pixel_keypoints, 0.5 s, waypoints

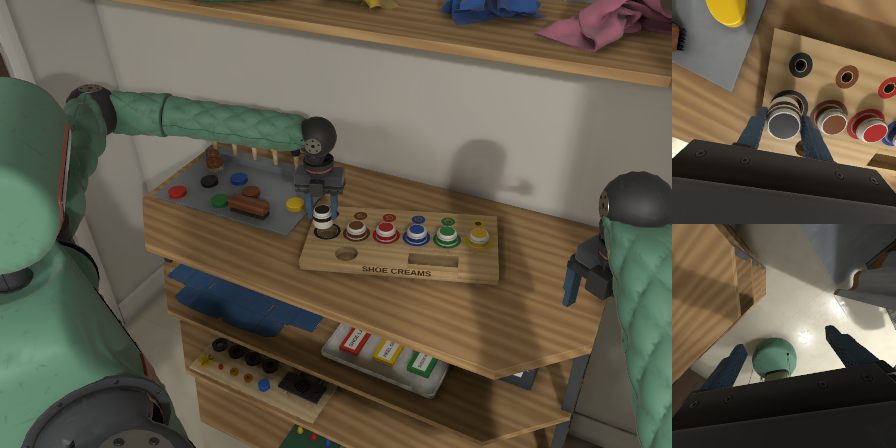R 392 142 923, 5 79 61, 55 49 -68, 110. L -32 -26 1508, 5 79 61, 98 7 -17, 46. Camera 1773, -5 -79 -61

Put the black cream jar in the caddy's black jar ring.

R781549499 L485428502501491502477489501
